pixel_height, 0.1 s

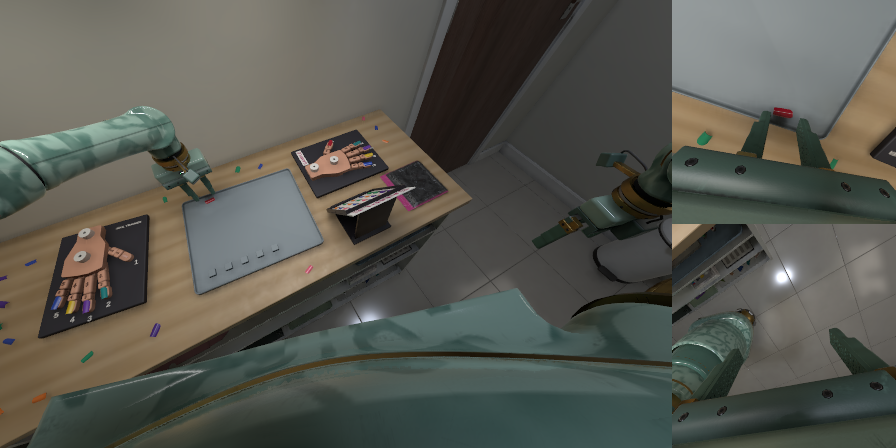R 477 416 206, 0 100 0, 98 0 21, 110. L -374 505 386, 0 100 0, -84 0 -55, 34. Base. Camera 548, 0 87 49, 100 0 0

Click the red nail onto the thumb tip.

R565235132 L203193039500500500500 B500500500
